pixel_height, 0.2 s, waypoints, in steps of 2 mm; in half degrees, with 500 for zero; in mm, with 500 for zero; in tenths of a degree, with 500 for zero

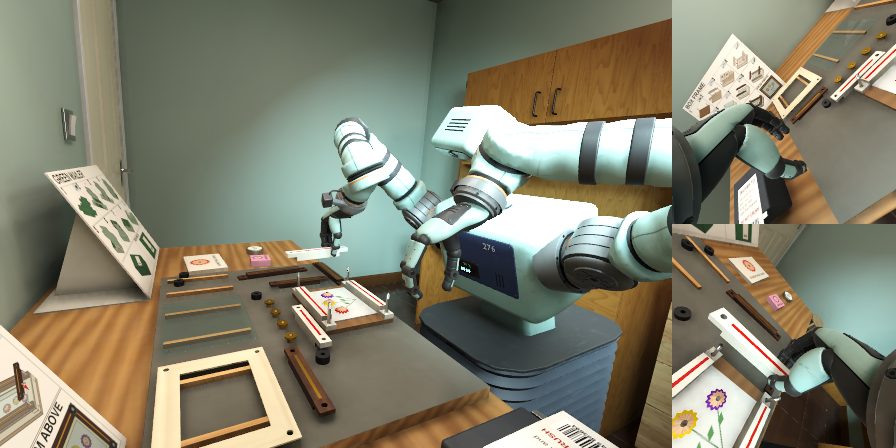R -2 193 708, -2 100 1, -45 -1 89, 15, tips 13 25 104, 18 52 105, 3 53 105. L 133 156 413, 0 100 0, 90 0 43, 44, tips 13 -11 104, 18 -68 105, 4 -67 105. Base. Camera 1131, 1 19 98, 100 -5 0

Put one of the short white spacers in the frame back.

R337254462500500499486t501515495i499490497m500495498 L430285488500500500501t500500500i500500500m500499499 B500500500
